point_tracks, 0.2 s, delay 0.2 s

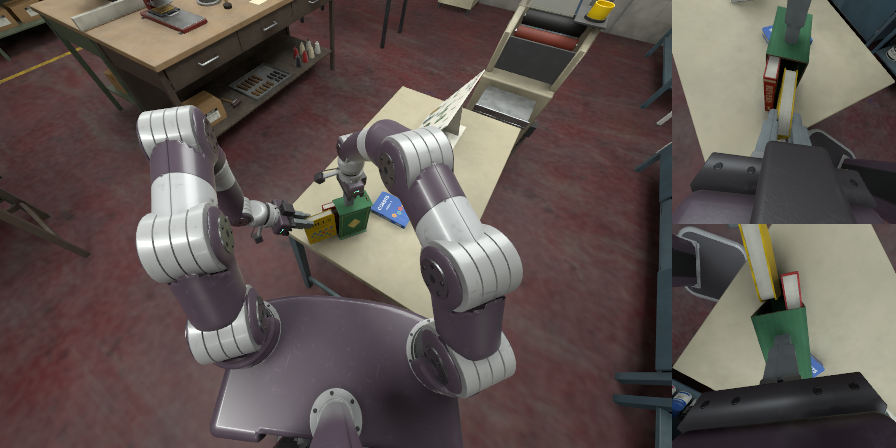R 41 -72 808, 1 52 86, -36 -80 48, 0. L -91 -9 795, 70 10 70, 37 79 -48, 20. Base. Camera 1627, 0 -51 -86
0: (349.3, 175.2, 0.705)
1: (348.9, 203.0, 0.803)
2: (346.5, 198.3, 0.812)
10: (272.8, 215.4, 0.710)
11: (308.1, 225.1, 0.785)
12: (304.2, 215.3, 0.804)
base: (0.000, 0.000, 0.000)

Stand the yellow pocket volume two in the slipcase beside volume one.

0: (349.3, 176.2, 0.708)
1: (348.9, 203.8, 0.806)
2: (346.5, 199.1, 0.816)
10: (281.9, 211.3, 0.713)
11: (313.9, 220.2, 0.796)
12: (311.9, 215.3, 0.805)
